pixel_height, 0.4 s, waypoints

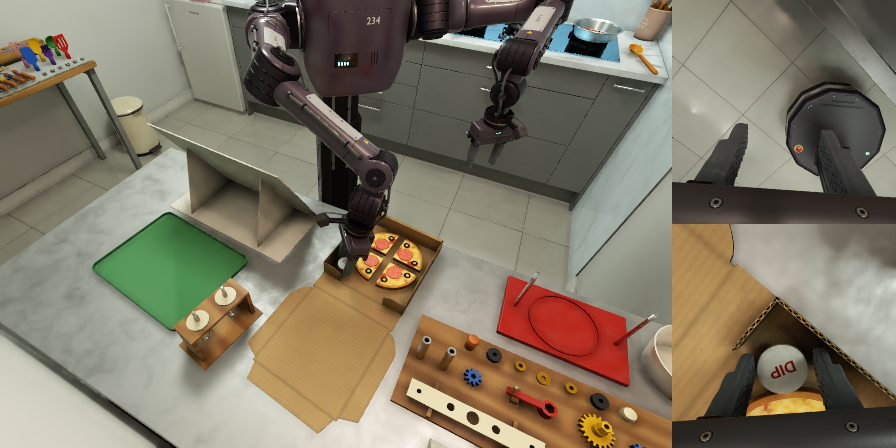R 26 719 537, -21 98 -4, -19 0 98, 48. L 412 599 801, 0 100 0, -98 0 -20, 60. Base. Camera 750, 0 73 68, 100 0 0

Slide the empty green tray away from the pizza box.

R324251097498514495476 L480160152500500500500 B500500500
